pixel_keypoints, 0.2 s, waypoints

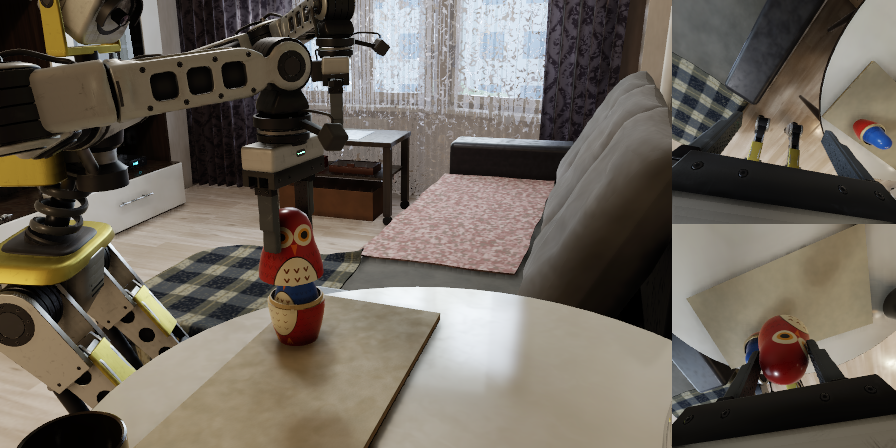R -60 13 778, 3 95 31, -50 28 -82, 62. L 3 -187 1137, 3 95 32, -1 32 -95, 110. Base. Camera 458, -3 -95 -31

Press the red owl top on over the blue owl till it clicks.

R448352554476478533430493573 L499249500 B500500500
